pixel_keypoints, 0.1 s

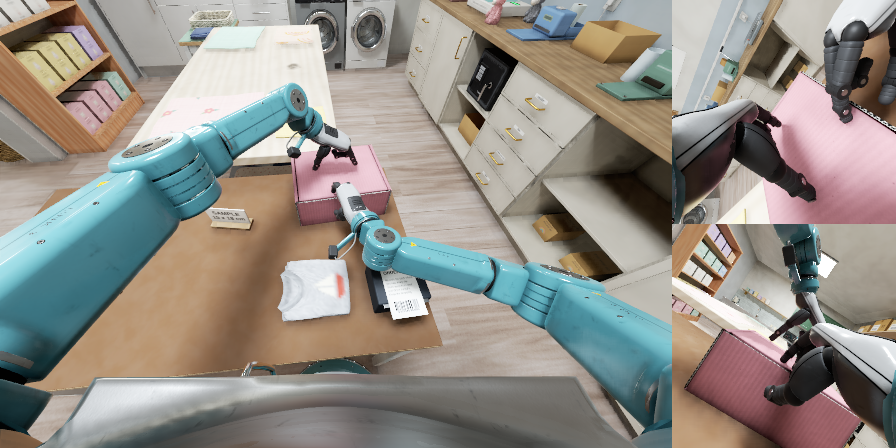R -1 -61 609, -31 -4 95, -13 -99 -8, 28, tips 15 17 124, 15 76 126, 6 44 75. L -1 -172 649, -2 40 92, -99 14 -8, 72, tips 16 12 123, 15 -106 124, 6 -44 74. Base. Head 0 54. Camera 1364, 0 -58 -81

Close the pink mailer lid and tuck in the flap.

R515462504500476502498455504t500500500i500499500m500500500 L500362500484413501513407500t500500500i500501500m500500500 B500500500
